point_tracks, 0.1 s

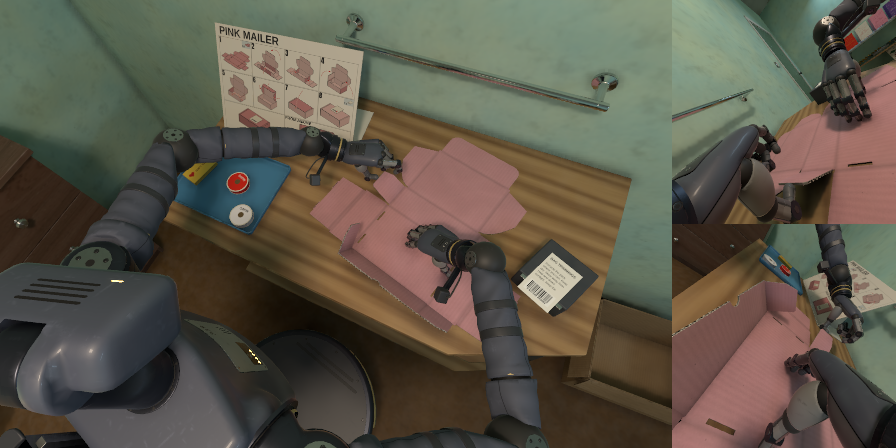R 225 81 966, 14 34 93, -71 -62 33, 96, tips 15 -17 120, 21 106 124, 5 104 126, -13 107 122, -28 104 102. L 136 -124 1029, 63 41 66, -75 13 64, 29, tips 17 -17 107, 16 -78 107, 6 -43 74, -10 -40 66, -21 -39 60. Base. Camera 945, -12 -42 -90
0: (431.7, 242.0, 0.854)
1: (446.4, 272.0, 0.947)
2: (408.8, 241.3, 0.985)
3: (0.015, -0.017, 0.120)
4: (0.021, 0.106, 0.124)
5: (0.005, 0.104, 0.126)
6: (-0.013, 0.107, 0.122)
7: (-0.028, 0.104, 0.102)
10: (359.9, 150.9, 0.950)
11: (379.4, 177.3, 1.045)
12: (395.2, 173.3, 1.013)
13: (0.017, -0.017, 0.107)
14: (0.016, -0.078, 0.107)
15: (0.006, -0.043, 0.074)
16: (-0.010, -0.040, 0.066)
17: (-0.021, -0.039, 0.060)
base: (0.000, 0.000, 0.000)

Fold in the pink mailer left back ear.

0: (430.6, 244.3, 0.868)
1: (445.8, 274.8, 0.957)
2: (409.7, 246.4, 0.998)
3: (0.015, -0.016, 0.120)
5: (0.006, 0.098, 0.128)
10: (373.5, 152.5, 0.927)
11: (386.7, 180.0, 1.028)
12: (404.1, 177.3, 1.000)
13: (0.018, -0.016, 0.107)
15: (0.006, -0.043, 0.075)
17: (-0.021, -0.039, 0.059)
